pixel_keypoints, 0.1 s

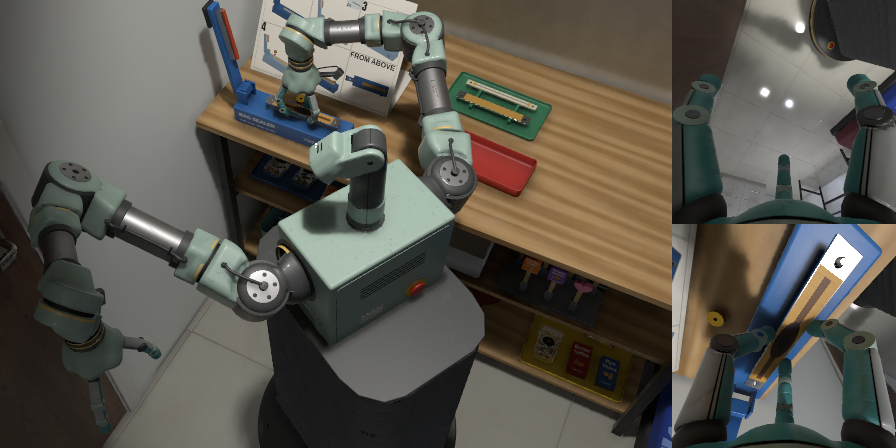R -83 -288 1854, 0 60 80, -43 72 -54, 46, tips 0 -20 147, 31 20 147, -31 20 146. L -376 256 1219, -1 60 80, 82 -45 34, 142, tips 0 82 147, 71 -41 147, -71 -41 147. Camera 2187, 1 -59 -80

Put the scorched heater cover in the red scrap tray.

R465271496470316494461335498t500511495i499494499m501493499 L256678500319691500229767500
